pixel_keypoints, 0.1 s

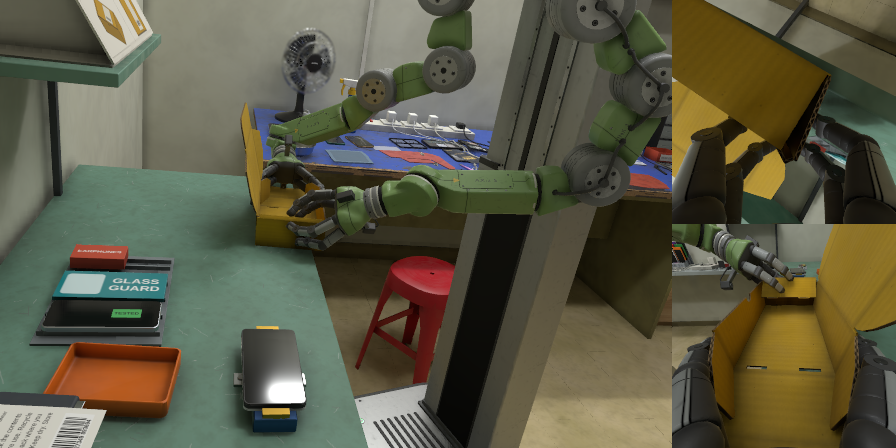R -112 -62 1348, 12 65 -75, -98 -6 -20, 126, tips 18 -79 144, 18 77 145, -18 78 145, -18 -78 144. L -76 -1 1147, -92 24 30, 2 81 -58, 46, tips 18 31 147, 18 -31 147, -18 -15 147, -18 16 147. Base. Camera 1336, 13 -92 -38

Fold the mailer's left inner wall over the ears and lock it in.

R449415500480462500421456500t500501500i500500500m500499500r500500501 L517469504461512500461479501t500500500i500502500m500505500r500499500 B500500500
